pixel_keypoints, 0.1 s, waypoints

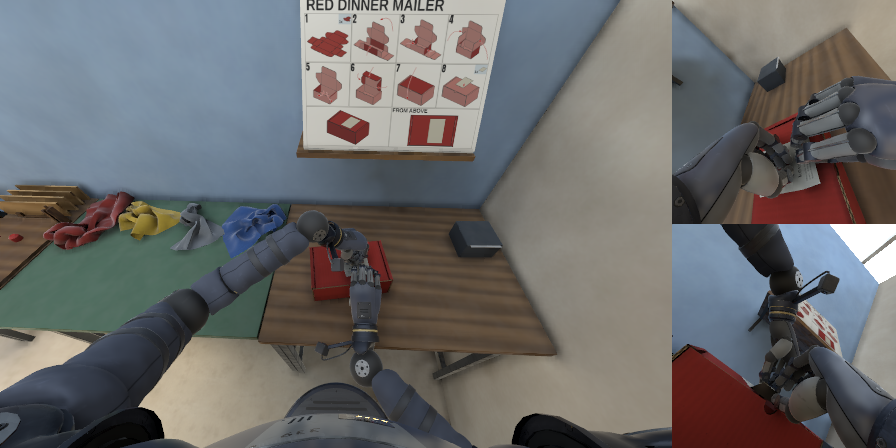R 61 141 631, 7 -42 90, -4 -91 -42, 12, tips 16 33 124, 21 60 125, 4 60 125, -13 61 122, -28 63 109. L 54 112 672, 2 65 76, -93 30 -23, 4, tips 16 -39 122, 21 -56 124, 4 -59 124, -13 -62 122, -28 -64 109. Base. Head 1 49. Camera 1545, 0 -66 -75

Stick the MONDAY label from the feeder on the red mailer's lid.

R521621503520582506520565500t498495500i500500500m500501500r500500500l500501500 L519520511511559507521553511t499506502i500495502m500498501l500500500 B501500500 E499500
